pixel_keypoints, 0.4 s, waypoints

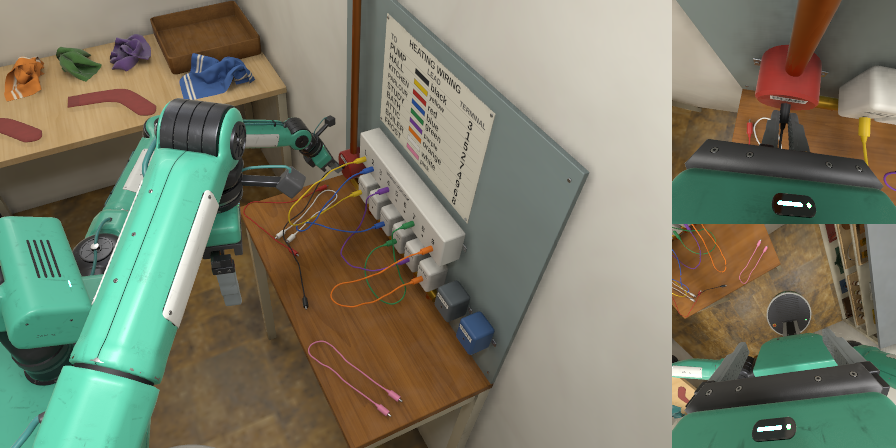R -139 47 734, 0 67 74, 16 73 -66, 110. L 1 -177 1709, 54 36 76, 40 68 -61, 13. Base. Camera 2110, -1 -67 -74

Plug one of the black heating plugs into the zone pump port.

R380456500393498500396612500 L477386501502421498496406504 B500500500
